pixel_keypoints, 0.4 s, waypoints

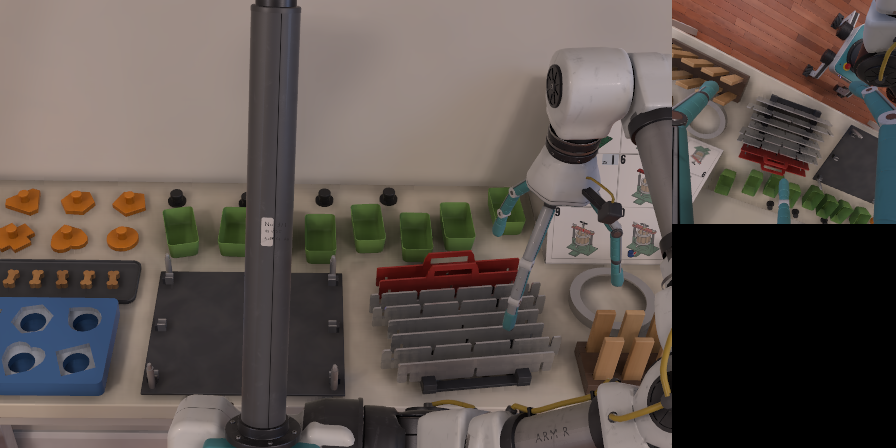R 262 65 1271, -3 74 67, -100 -5 1, 175, tips 0 -96 200, 83 48 200, -83 48 200. Base. Camera 1980, 3 -74 -67

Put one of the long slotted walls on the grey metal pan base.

R719469501 B489500500
